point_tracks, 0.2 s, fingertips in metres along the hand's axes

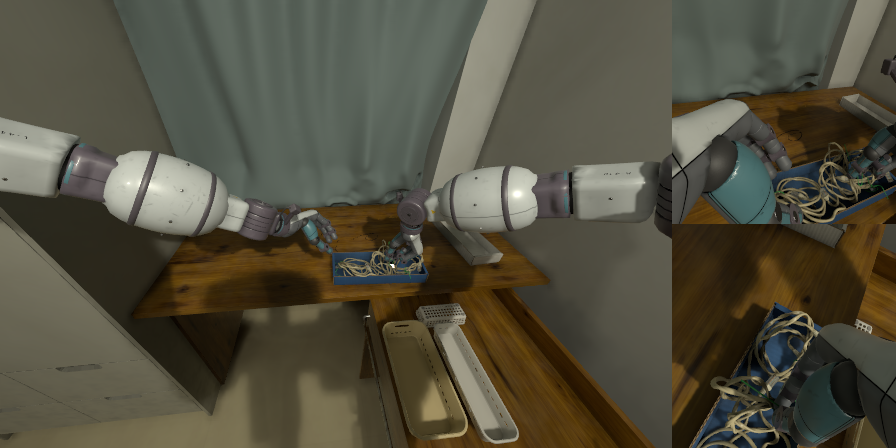R 195 124 806, -56 61 56, 83 43 36, 0, tips 22 50 152, 26 65 154, 9 56 78. L -20 58 708, 64 66 38, -12 58 -81, 41, tips 21 -27 153, 30 -88 154, 6 -89 154. Base. Head 0 36. Camera 751, 0 -81 -58
0: (414.4, 238.1, 0.739)
1: (387.1, 256.3, 0.802)
2: (391.2, 258.4, 0.809)
3 thumb: (0.022, 0.050, 0.152)
4 index: (0.026, 0.065, 0.154)
5 middle: (0.009, 0.056, 0.078)
10: (302.1, 215.7, 0.662)
11: (327.2, 247.8, 0.684)
12: (329.9, 235.4, 0.733)
13 thumb: (0.021, -0.027, 0.153)
14 index: (0.030, -0.088, 0.154)
15 middle: (0.006, -0.089, 0.154)
base: (0.000, 0.000, 0.000)
head: (0.002, 0.621)

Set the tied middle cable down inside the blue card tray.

0: (412.9, 235.3, 0.752)
1: (388.1, 257.5, 0.803)
2: (392.0, 258.6, 0.813)
3 thumb: (0.023, 0.058, 0.149)
4 index: (0.027, 0.059, 0.151)
10: (302.4, 215.9, 0.663)
11: (327.4, 247.9, 0.684)
12: (330.1, 235.6, 0.733)
14 index: (0.030, -0.089, 0.154)
